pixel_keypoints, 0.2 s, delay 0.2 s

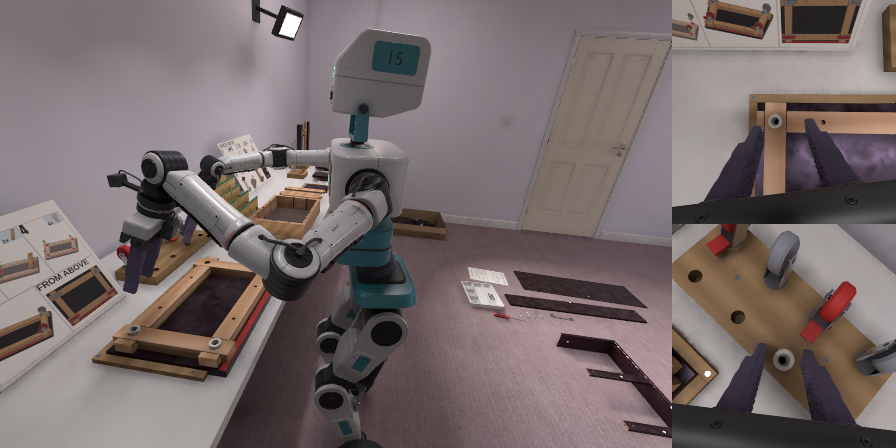R -516 40 1122, -42 89 17, -46 -37 81, 43. L -416 115 690, -40 85 35, -1 -39 92, 51. Base. Camera 569, 6 -92 -39

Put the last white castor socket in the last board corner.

R362470501351520516350515487 L315509500 B500500500
